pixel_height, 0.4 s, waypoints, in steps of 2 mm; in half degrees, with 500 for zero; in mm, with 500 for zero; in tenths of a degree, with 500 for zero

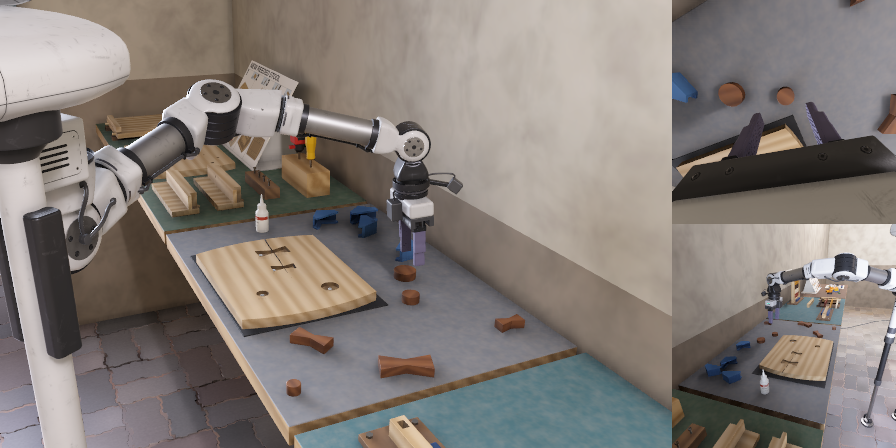R 159 578 1283, 7 100 1, 27 -1 -96, 60. Base. Camera 1535, 1 38 93, 100 -2 0

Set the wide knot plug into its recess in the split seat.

R411282445499499509500 B500500500
